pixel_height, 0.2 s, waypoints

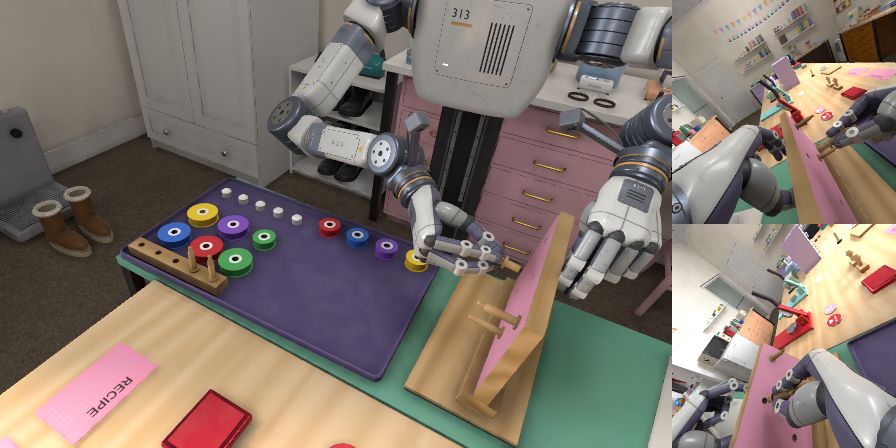R 227 376 439, 86 14 -50, -52 26 -82, 1, tips 15 35 124, 23 50 126, 6 51 125, -10 43 56, -22 42 51. L 317 373 401, -26 95 -18, 45 29 85, 46, tips 15 -16 124, 24 -77 125, 7 -77 125, -10 -40 66, -21 -39 59. Base. Camera 535, 3 60 80, 100 -6 0

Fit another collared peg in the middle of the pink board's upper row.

R493257159500498500499t503508498i500499499m500499500r500500501l501499501 L569276162500500500499t500501500i499500501m500500500r500500500l500500499 B500500500
